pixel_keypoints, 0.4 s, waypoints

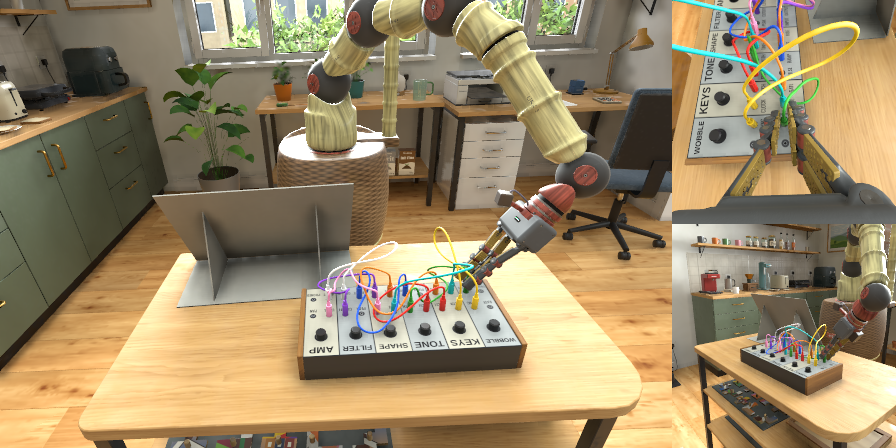R 275 112 782, -59 71 37, -3 -48 88, 10. Base. Camera 576, -4 -88 -48

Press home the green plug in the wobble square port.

R675518503635590493627570512 B500500500
